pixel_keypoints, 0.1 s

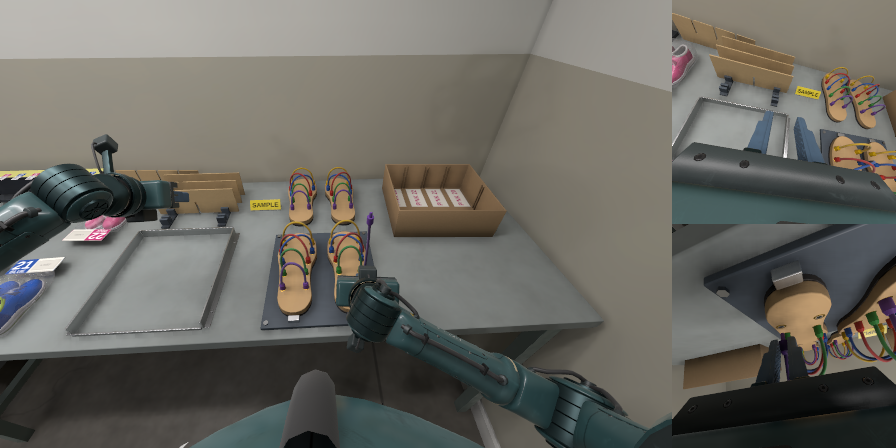R 61 123 580, 4 -2 100, -100 -3 4, 11. L -344 -56 555, 2 -7 100, 100 -5 -2, 31. Base. Camera 540, 0 -75 -66

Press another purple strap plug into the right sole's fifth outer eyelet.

R531608511530584509521583509 L293457500
